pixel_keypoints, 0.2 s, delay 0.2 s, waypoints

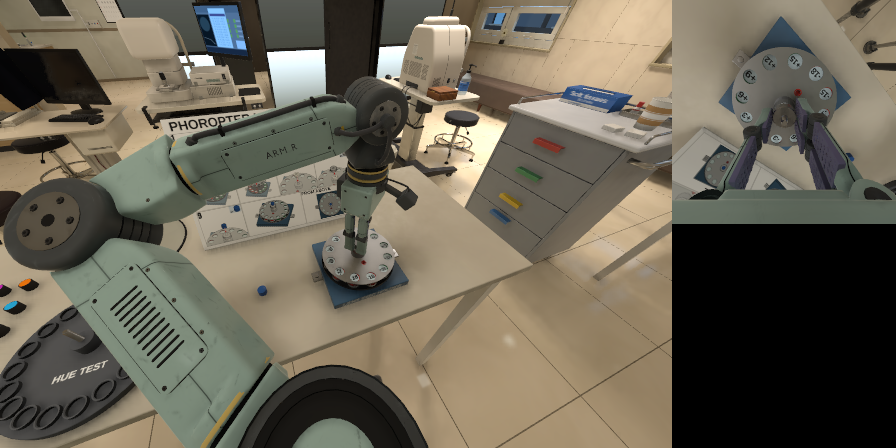R 49 29 463, 0 73 69, -47 61 -64, 29. Base. Camera 434, 0 -72 -69

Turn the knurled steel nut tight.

R528448500532519472513521530 B500500500
